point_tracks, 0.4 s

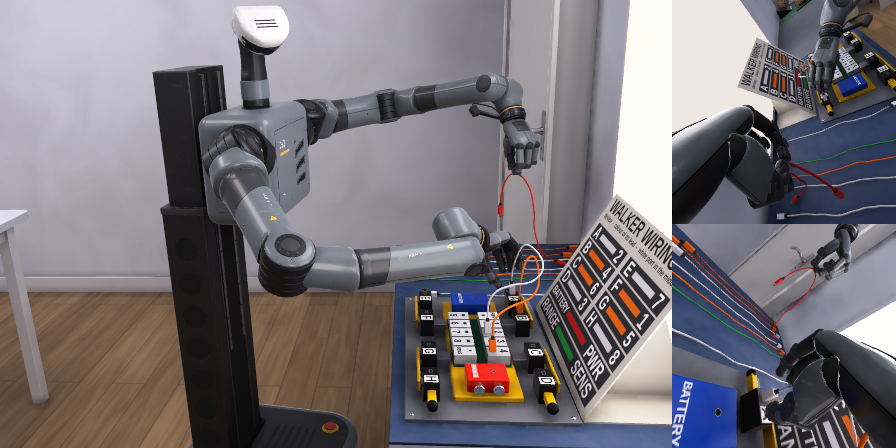R 357 107 1359, 47 80 37, 49 -59 64, 34, tips 17 19 124, 26 70 125, 6 70 124, -15 70 121. L 453 -124 1579, 4 96 29, -24 -27 93, 0, tips 17 -39 108, 24 -50 109, 6 -45 63, -14 -42 56. Base. Camera 623, -5 -95 -30
0: (479.2, 228.3, 1.314)
1: (496.5, 280.7, 1.341)
2: (504.7, 264.6, 1.376)
3: (0.017, 0.019, 0.124)
4: (0.026, 0.070, 0.125)
5: (0.006, 0.070, 0.124)
6: (-0.015, 0.070, 0.121)
10: (517.7, 125.5, 1.544)
11: (513.7, 172.6, 1.588)
12: (517.7, 174.2, 1.569)
13: (0.017, -0.039, 0.108)
14: (0.024, -0.050, 0.109)
15: (0.006, -0.045, 0.063)
16: (-0.014, -0.042, 0.056)
base: (0.000, 0.000, 0.000)

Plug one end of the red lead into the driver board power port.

0: (474.6, 208.7, 1.302)
1: (492.4, 261.3, 1.332)
2: (500.1, 246.7, 1.364)
3: (0.017, 0.023, 0.124)
4: (0.025, 0.071, 0.125)
5: (0.006, 0.070, 0.125)
6: (-0.015, 0.071, 0.121)
10: (535.5, 113.0, 1.531)
11: (531.0, 160.8, 1.575)
12: (535.7, 162.2, 1.557)
13: (0.019, -0.050, 0.101)
14: (0.023, -0.039, 0.102)
16: (-0.013, -0.043, 0.056)
